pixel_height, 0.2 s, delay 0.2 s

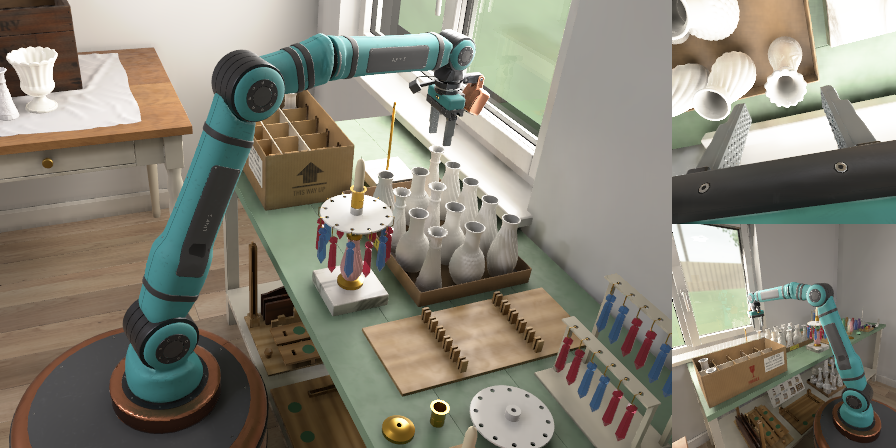R 314 762 1599, 0 100 0, -36 0 93, 66. Base. Camera 962, 3 55 83, 100 -6 0

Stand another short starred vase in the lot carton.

R439135196500500500500 B500500500
